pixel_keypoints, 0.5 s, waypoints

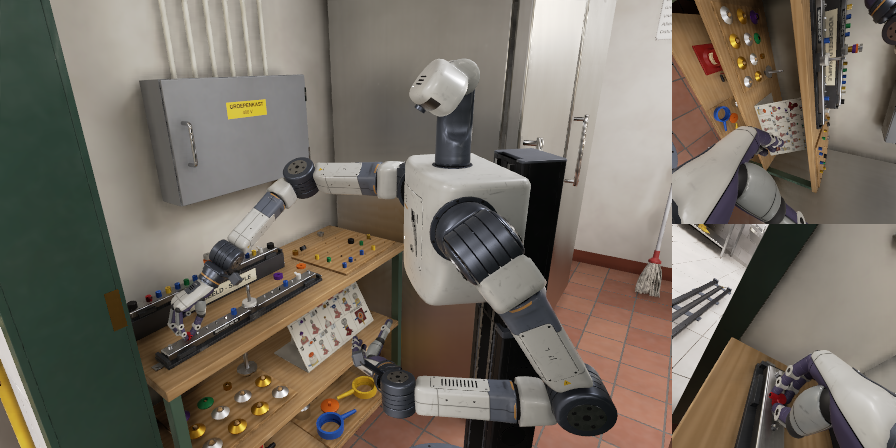R -388 285 1055, -11 97 23, -78 6 -62, 5, tips 15 36 123, 25 56 126, 5 57 125, -10 43 56, -22 42 51. L 91 275 1015, 22 -57 79, 64 -53 -56, 96, tips 15 12 123, 21 -106 124, 4 -106 125, -13 -107 122, -28 -104 102. Base. Camera 662, -4 -94 -34

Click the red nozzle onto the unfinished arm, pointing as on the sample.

R349602496355663500349666505t502517494i497489496m500491496r500500500l501499501 L526723499550648499519674499
